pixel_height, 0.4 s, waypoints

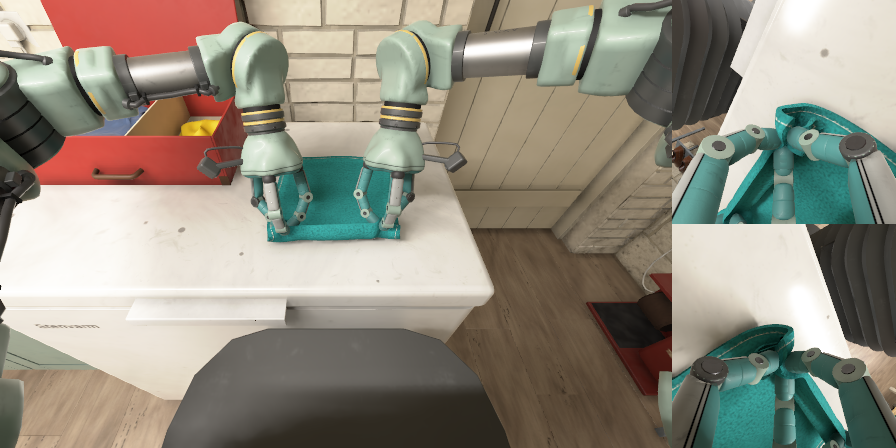R 78 357 323, -9 90 -43, -83 -31 -46, 6, tips 0 -12 143, 8 4 143, -10 6 143. L -85 357 314, 11 90 -42, -87 30 40, 5, tips 0 12 143, 8 -6 143, -9 -5 143. Base. Head 0 48. Camera 400, 0 75 66, 100 0 0

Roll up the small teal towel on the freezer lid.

R380211046467500503505t500519488i476487481m525485480 L285213046467502497507t500481488i477515481m524514482 B500500500
